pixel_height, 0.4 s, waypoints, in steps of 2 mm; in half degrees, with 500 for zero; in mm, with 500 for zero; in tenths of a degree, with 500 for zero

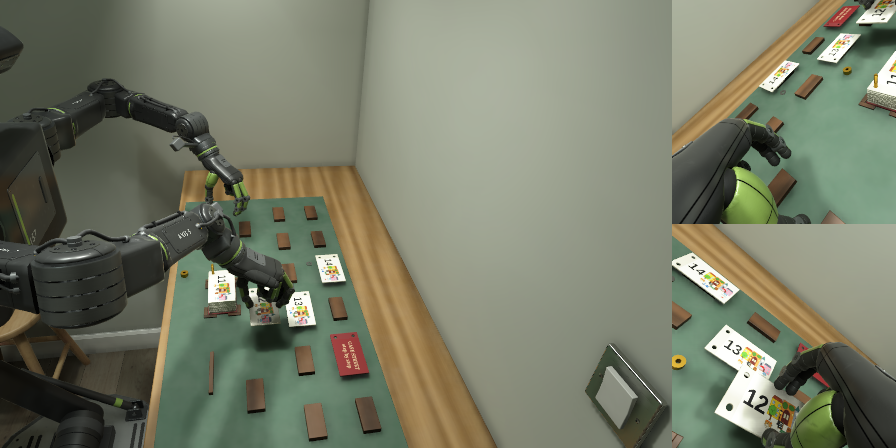R -107 664 747, 0 100 0, 98 0 19, 41, tips 14 19 124, 24 74 125, 7 76 125, -10 42 56, -22 42 51. L -256 664 1102, -6 98 -20, -96 0 27, 60, tips 15 -9 124, 24 -84 125, 6 -84 125, -10 -40 66, -21 -39 60. Base. Camera 1587, 3 53 84, 100 -6 0

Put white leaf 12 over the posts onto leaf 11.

R232276461500501500485t502514497i499495499m500492498r499500500l500500500 L223207462500500500501t500500500i500500500r500500500l501500500 B500500500
